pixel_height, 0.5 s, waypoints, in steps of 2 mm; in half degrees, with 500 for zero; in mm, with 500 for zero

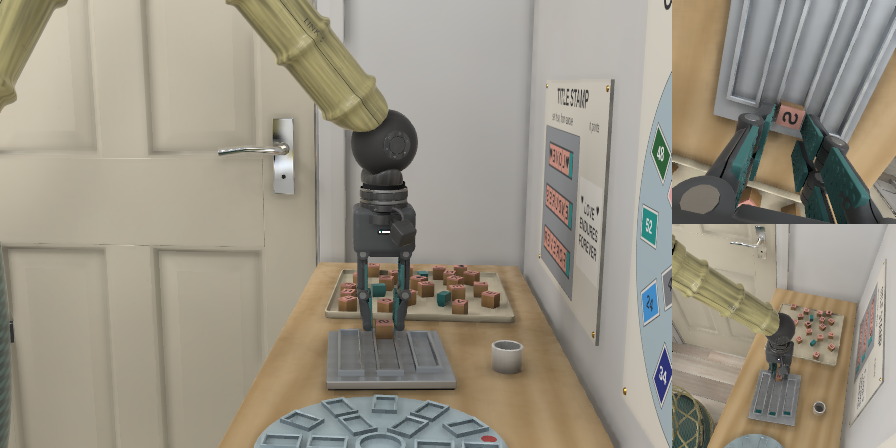R 62 310 994, 0 100 1, -100 0 0, 29. Camera 1150, 0 18 98, 100 1 0

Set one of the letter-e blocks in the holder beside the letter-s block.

R383297430501500500500
